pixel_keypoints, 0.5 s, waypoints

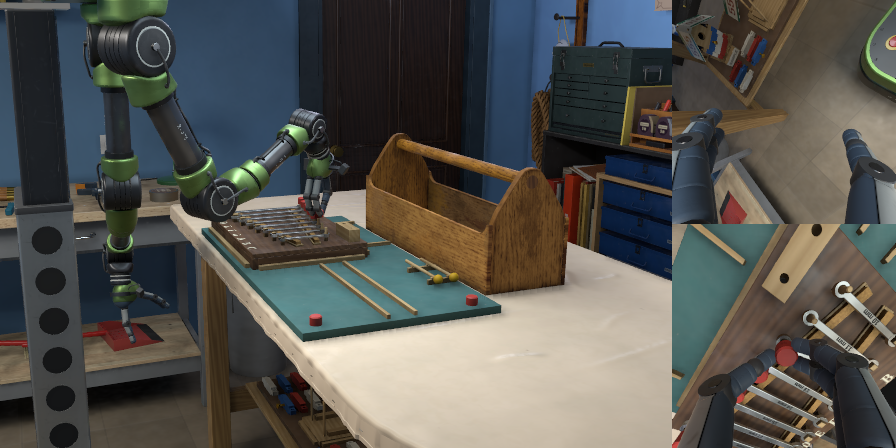R -44 -38 2122, -2 98 19, -45 16 -88, 15, tips 0 -16 145, 12 16 146, -12 16 146. L -572 297 2459, 50 77 41, -52 64 -57, 126, tips 0 75 145, 12 -74 147, -12 -74 147. Base. Camera 1528, 0 -97 -23

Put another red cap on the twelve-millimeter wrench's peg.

R482414501484481498480482504t500511496i500489497m500490496 L289600500 B500500500
